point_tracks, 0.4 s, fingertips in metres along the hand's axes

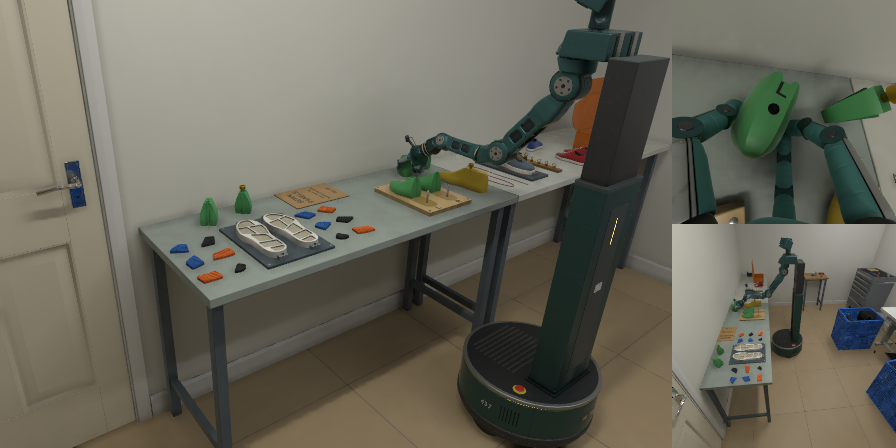R 341 -256 2366, -14 34 93, 99 -3 16, 37, tips 0 -61 152, 8 5 151, -8 5 150. Base. Camera 776, 3 -91 -42
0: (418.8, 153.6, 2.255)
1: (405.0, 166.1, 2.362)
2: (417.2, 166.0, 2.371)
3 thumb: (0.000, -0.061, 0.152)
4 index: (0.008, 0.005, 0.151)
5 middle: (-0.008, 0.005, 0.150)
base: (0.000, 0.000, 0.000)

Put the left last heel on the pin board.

0: (419.7, 145.7, 2.235)
1: (407.3, 158.9, 2.342)
2: (416.4, 158.8, 2.349)
3 thumb: (0.000, -0.037, 0.150)
4 index: (-0.002, -0.008, 0.141)
5 middle: (0.001, -0.007, 0.142)
